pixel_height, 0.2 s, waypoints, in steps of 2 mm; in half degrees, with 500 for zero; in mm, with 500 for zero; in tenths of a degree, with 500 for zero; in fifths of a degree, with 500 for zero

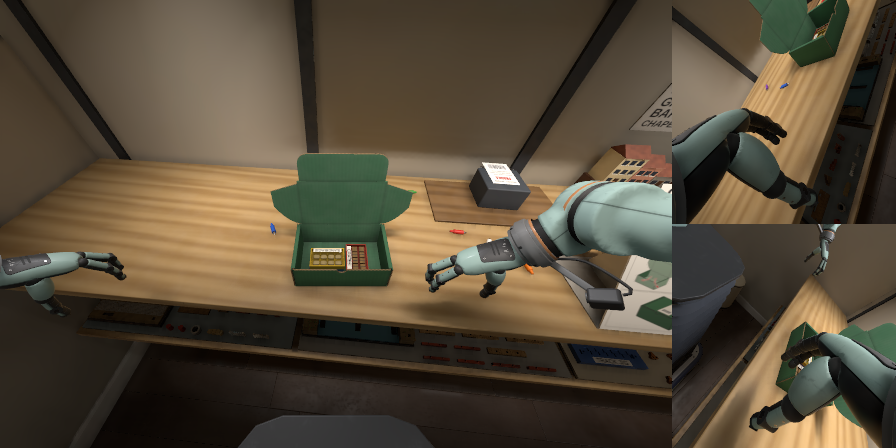R 208 364 197, 1 100 0, -98 1 17, 70, tips 13 -2 105, 18 81 105, 3 81 105. L -412 379 197, 1 100 0, -56 0 -83, 70, tips 12 2 105, 17 -80 106, 3 -80 105. Base. Head 0 39. Camera 1363, 1 73 69, 100 -1 0

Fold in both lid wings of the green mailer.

R460287498500500501501t500500500i500500500m500500500 L095289493500500501501t500500500i500500500m500500500 B500501500
